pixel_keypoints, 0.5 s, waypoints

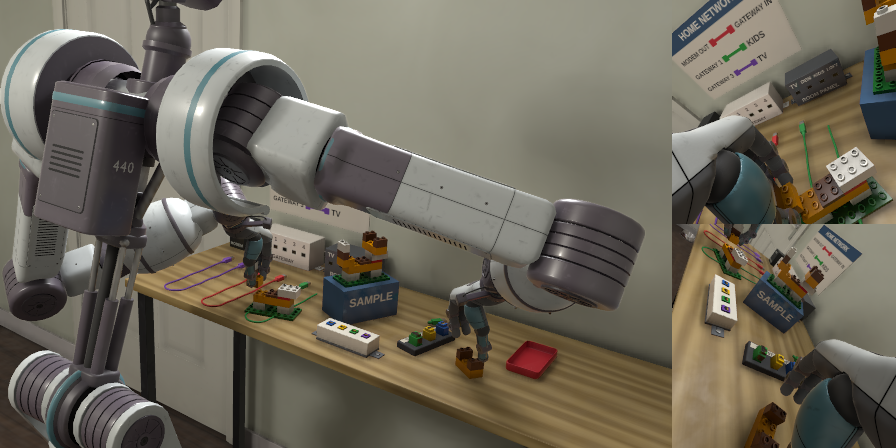R 282 244 1528, 10 90 42, -33 -37 87, 78, tips 21 9 153, 30 107 154, 6 107 154. L -197 128 1790, -5 95 32, -31 29 -90, 27, tips 22 -34 153, 30 -81 155, 6 -81 154. Base. Camera 1547, 5 -95 -31

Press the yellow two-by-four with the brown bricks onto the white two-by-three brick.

R637608525642701517622672514t500501500i500500500m500500500 L419515501418588504423581497t501488497i500510498m500505499 B500500500
